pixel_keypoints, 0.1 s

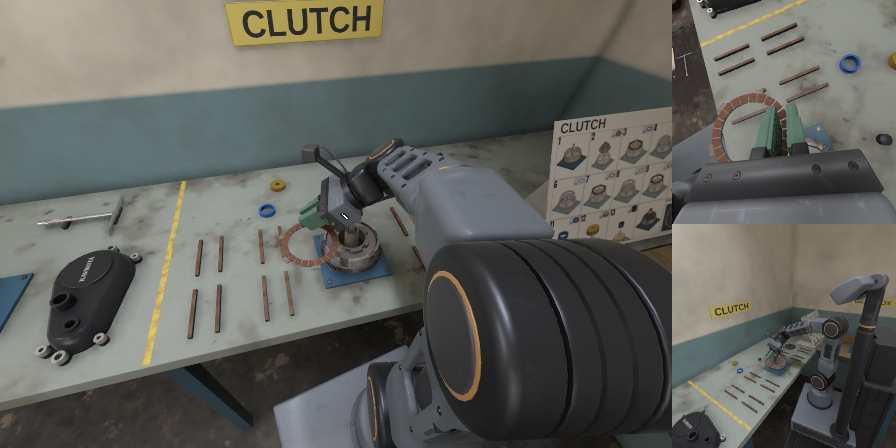R -51 -12 549, -77 43 48, 1 -74 67, 10. Base. Head -23 46. Camera 521, 0 -70 -72

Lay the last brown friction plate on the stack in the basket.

R539431474487476503489465490 B500500500
